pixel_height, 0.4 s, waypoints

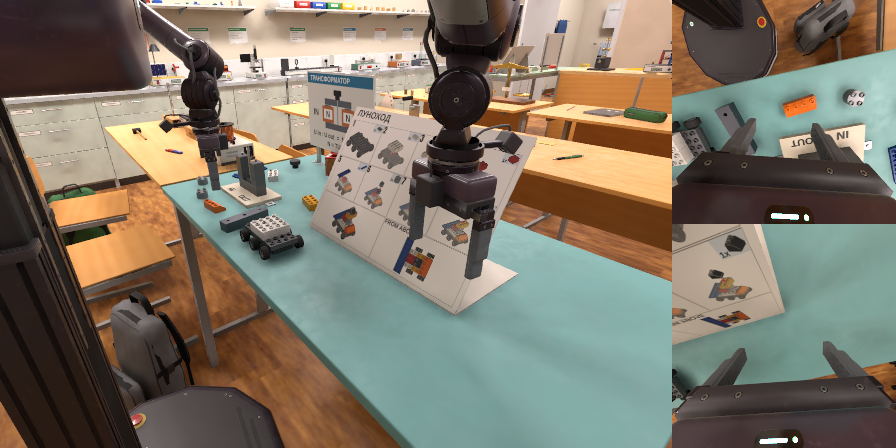R 146 269 466, 0 100 0, 44 0 -90, 110. L -315 310 906, 0 100 0, -34 0 94, 79. Base. Camera 402, -1 44 90, 100 2 0

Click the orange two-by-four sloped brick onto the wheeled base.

L210184068500454500500 B500500500
